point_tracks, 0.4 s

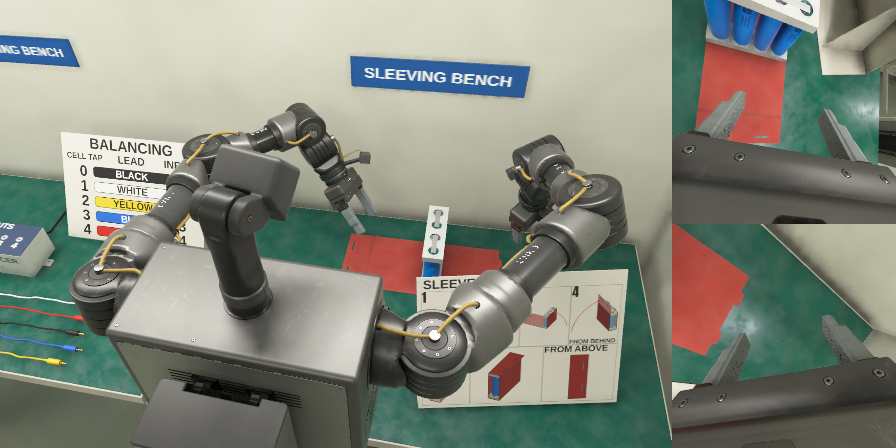R 477 5 1411, 24 48 85, 75 -64 15, 87. L 71 -11 1410, 55 80 25, -33 48 -81, 88. Base. Camera 1185, -6 -70 -71
0: (533.2, 200.1, 1.309)
1: (515.2, 239.4, 1.403)
2: (546.0, 211.1, 1.419)
10: (337.3, 178.1, 1.380)
11: (357.8, 229.2, 1.366)
12: (370.4, 208.1, 1.454)
base: (0.000, 0.000, 0.000)

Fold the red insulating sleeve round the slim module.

0: (539.1, 205.9, 1.326)
1: (525.4, 251.5, 1.400)
2: (545.2, 220.0, 1.441)
10: (341.8, 196.2, 1.412)
11: (352.6, 248.7, 1.420)
12: (363.1, 225.2, 1.507)
